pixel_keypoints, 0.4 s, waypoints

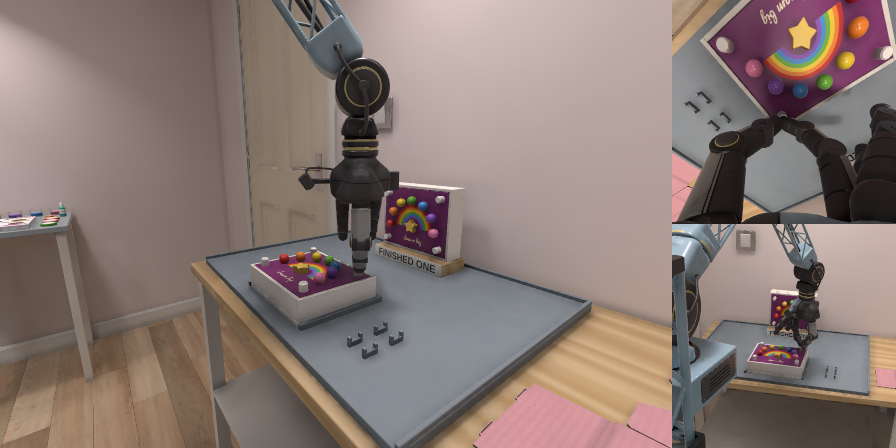R 42 58 572, 1 96 27, 3 -27 96, 0, tips 0 -14 177, 30 114 165, 0 6 177, -30 114 165. Camera 280, -1 -98 -22

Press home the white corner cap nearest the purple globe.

R522468508522569507522562507t500503499i500501499m500497500r500501500
